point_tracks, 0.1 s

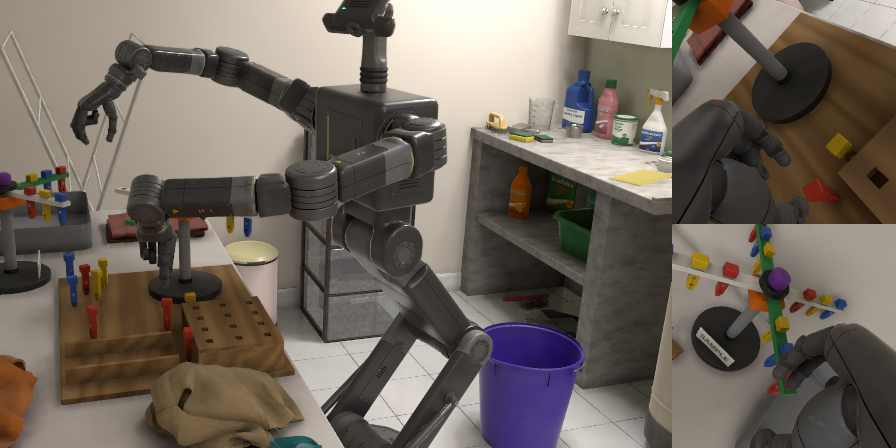R -594 -215 1968, -4 95 30, -85 13 -51, 44, tips 15 18 124, 24 76 126, 6 76 125, -10 40 66, -22 39 60. L -346 109 1615, -3 95 30, 8 30 -95, 17, tips 15 -24 124, 15 -70 125, 6 -43 74, -10 -41 66, -21 -39 60. Base. Camera 1542, 4 -95 -30
0: (93.7, 88.3, 1.932)
1: (109.1, 135.8, 1.984)
2: (83.4, 137.7, 1.952)
3: (0.015, 0.018, 0.124)
4: (0.024, 0.076, 0.126)
5: (0.006, 0.076, 0.125)
6: (-0.010, 0.040, 0.066)
7: (-0.022, 0.039, 0.060)
10: (163.5, 220.1, 1.579)
11: (164.3, 279.5, 1.598)
12: (166.6, 272.8, 1.633)
13: (0.015, -0.024, 0.124)
14: (0.015, -0.070, 0.125)
15: (0.006, -0.043, 0.074)
16: (-0.010, -0.041, 0.066)
17: (-0.021, -0.039, 0.060)
base: (0.000, 0.000, 0.000)

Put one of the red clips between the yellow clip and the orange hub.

0: (93.7, 88.4, 1.932)
1: (109.2, 135.8, 1.985)
2: (83.3, 137.7, 1.952)
3: (0.015, 0.017, 0.125)
4: (0.024, 0.077, 0.126)
5: (0.006, 0.077, 0.125)
7: (-0.021, 0.039, 0.059)
10: (164.2, 231.4, 1.587)
11: (165.1, 290.4, 1.606)
12: (167.1, 283.5, 1.641)
14: (0.015, -0.070, 0.126)
17: (-0.021, -0.039, 0.059)
